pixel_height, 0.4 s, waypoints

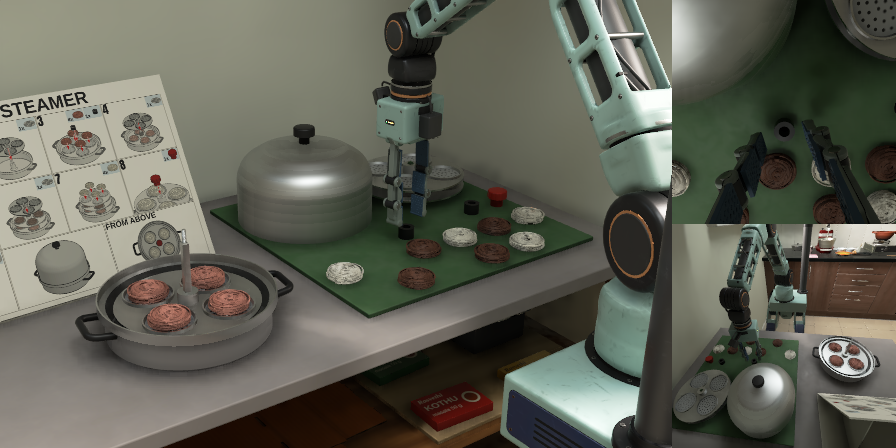R 115 576 1406, 0 100 0, 70 0 72, 46. Base. Camera 636, 0 40 92, 100 0 0

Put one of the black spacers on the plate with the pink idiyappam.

R406221034500500500500 B500500500
